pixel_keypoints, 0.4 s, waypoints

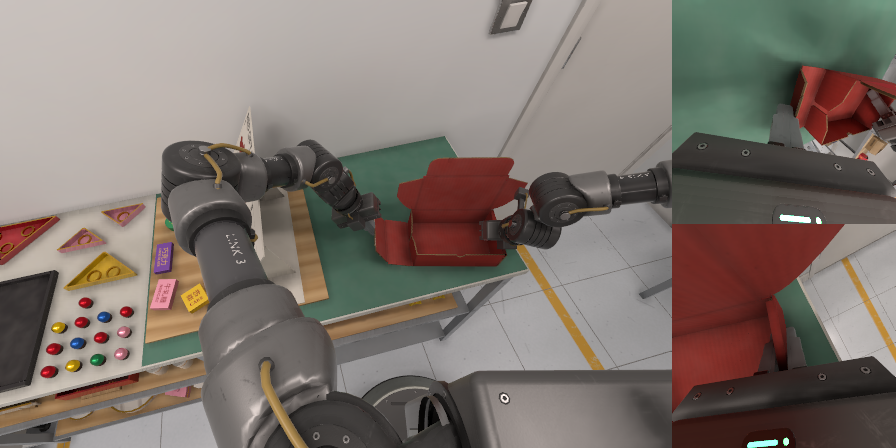R 412 19 859, 5 4 100, 100 0 -5, 9. L 97 15 834, 51 48 71, 86 -25 -44, 0. Base. Camera 766, -3 -54 -84

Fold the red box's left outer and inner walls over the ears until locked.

R671512512646511510654511511 L520479538546511531539513531 B500500500
